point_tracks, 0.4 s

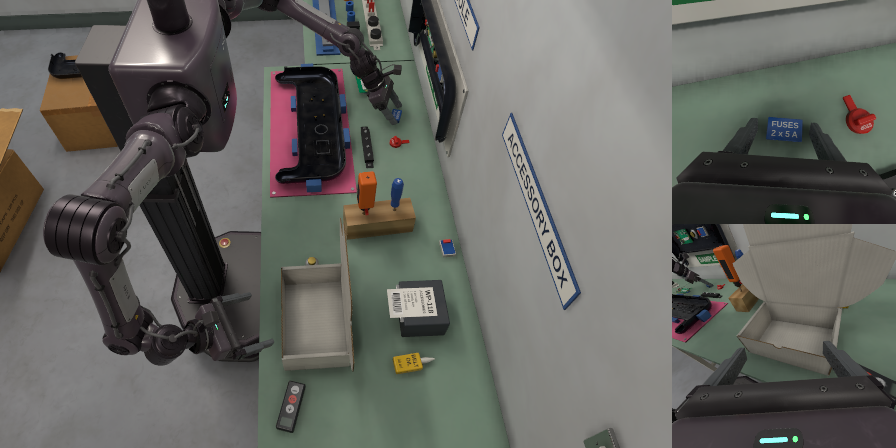R -177 213 1107, 75 -11 66, 48 78 -41, 110. L 199 -372 1668, 55 59 59, -26 80 -55, 74. Base. Camera 1189, 0 -56 -83
0: (205.7, 332.6, 1.028)
1: (243.5, 294.4, 1.134)
2: (267.5, 344.6, 1.081)
10: (376.6, 84.7, 1.597)
11: (391.8, 121.3, 1.642)
12: (397.4, 102.3, 1.693)
base: (0.000, 0.000, 0.000)

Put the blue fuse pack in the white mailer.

0: (205.6, 332.6, 1.028)
1: (243.4, 294.4, 1.134)
2: (267.4, 344.6, 1.080)
10: (376.7, 84.9, 1.597)
11: (392.8, 118.5, 1.650)
12: (396.6, 105.3, 1.686)
